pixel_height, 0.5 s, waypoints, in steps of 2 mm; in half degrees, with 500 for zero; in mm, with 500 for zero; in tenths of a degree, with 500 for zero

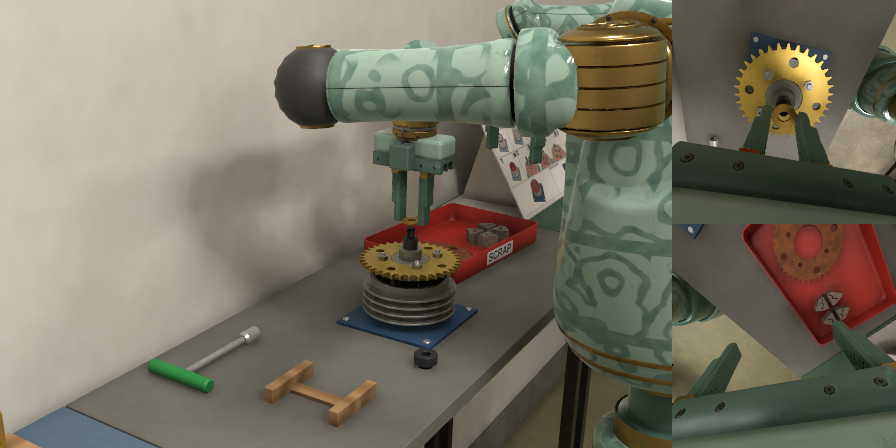R 305 350 1451, 0 100 0, -44 0 90, 110. L 114 394 1220, 0 100 0, 83 0 -56, 29. Base. Camera 1402, 0 32 95, 100 0 0

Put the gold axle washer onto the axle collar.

L410221498500500500496 B500500500
